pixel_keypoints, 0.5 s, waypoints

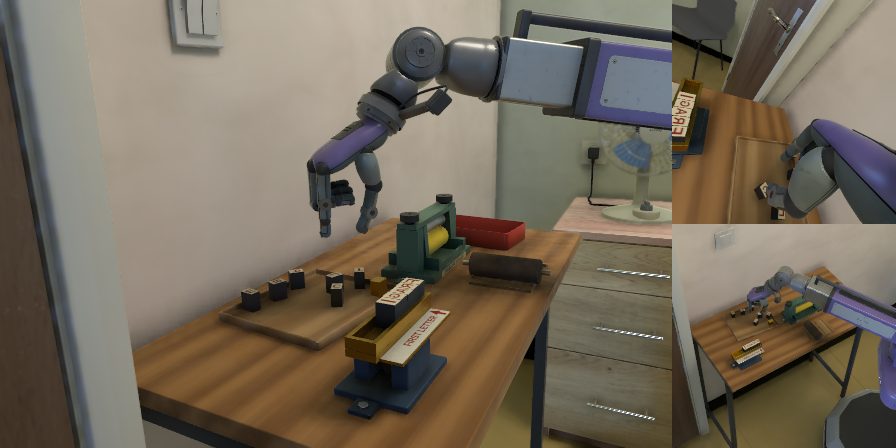R 10 1 682, 4 97 23, -94 12 -32, 16, tips 15 23 122, 15 72 123, 7 35 86, -8 32 78, -18 33 70. Base. Camera 285, -4 -97 -24

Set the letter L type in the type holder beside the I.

R493413613505535613488542605t500500500i500499500m500500500r500500500l500500500 B500500500
